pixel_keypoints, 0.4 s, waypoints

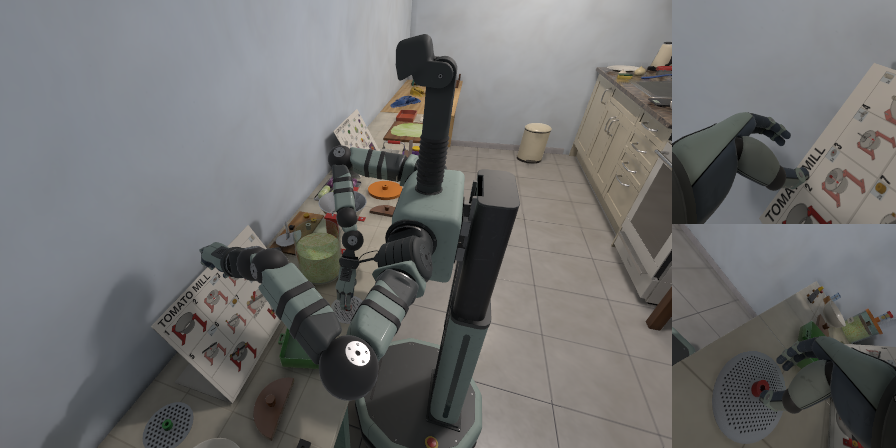R 43 250 1069, 5 82 58, -32 56 -77, 40, tips 13 13 104, 20 66 105, 5 66 105, -8 34 56. L -294 106 816, -37 55 75, 74 66 -13, 44, tips 13 -11 104, 20 -68 105, 5 -68 105, -8 -34 55. Base. Camera 1629, -5 -82 -57

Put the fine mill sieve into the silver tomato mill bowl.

R512571503516600506509623499t500500500m500500500r501500500 L389521505394573503374544505t500500500i500500500m500499500r500500500 B500499499
